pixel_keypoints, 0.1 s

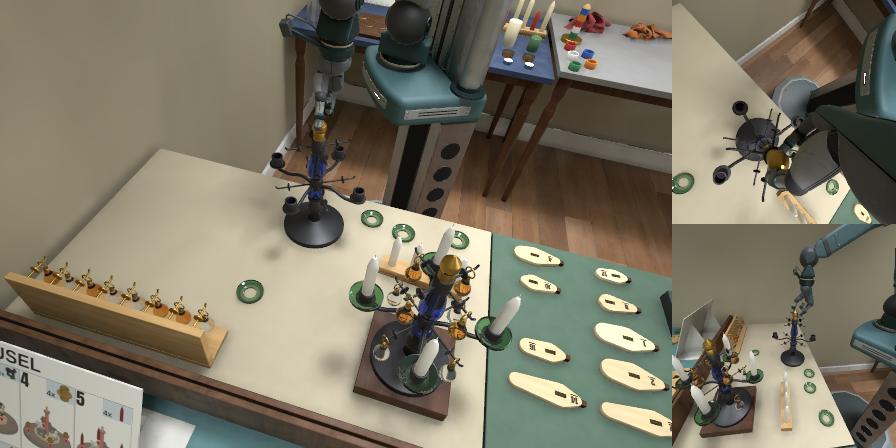R -33 -199 845, -19 97 18, 12 -16 98, 14, tips 14 27 124, 15 67 125, 6 44 63. Base. Camera 785, 8 -67 -73

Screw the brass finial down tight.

R494258500481350509483351492t503510498i501493499m500500500 B500500500
